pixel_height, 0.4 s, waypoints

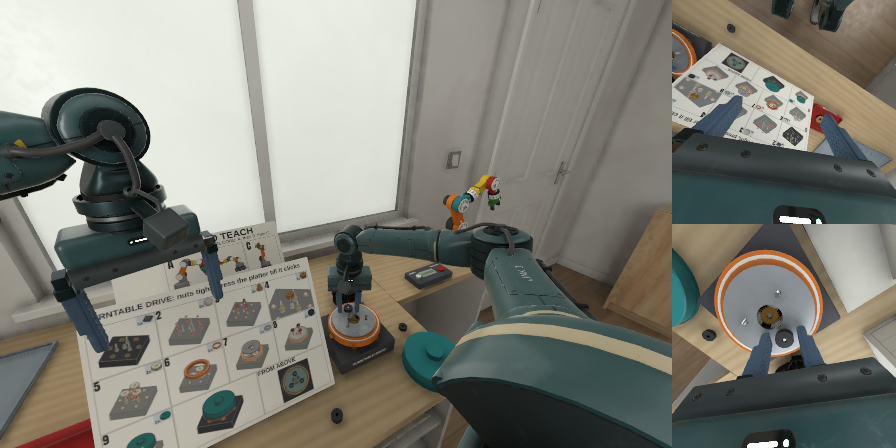R 34 483 528, 0 100 0, -100 0 -4, 36. L -210 219 234, 0 100 0, -74 0 -68, 110. Base. Camera 575, 0 40 91, 100 0 0

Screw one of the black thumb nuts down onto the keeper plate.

R347306093500388500500 L164310356 B500500500
